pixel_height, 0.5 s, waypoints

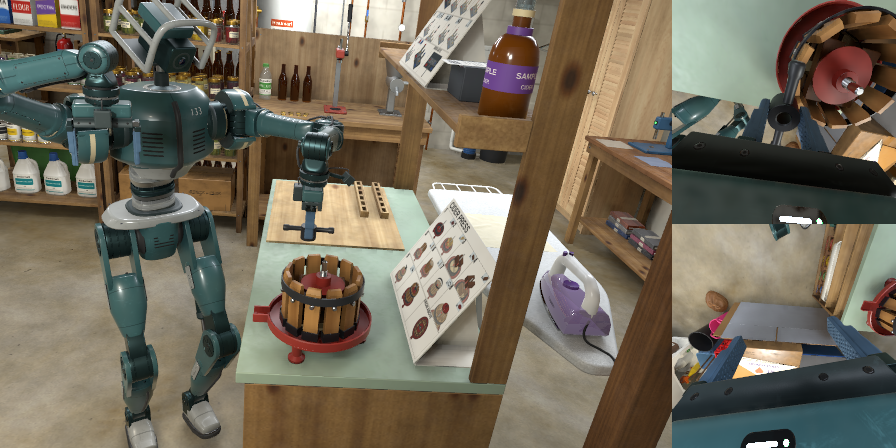R -454 389 1112, 0 100 0, 94 0 34, 110. L -14 554 1195, -1 100 0, 3 0 -100, 38. Base. Camera 798, 4 41 91, 100 -9 0

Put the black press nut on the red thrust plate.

R106157409500500500500 L308228244500500500462 B558464500
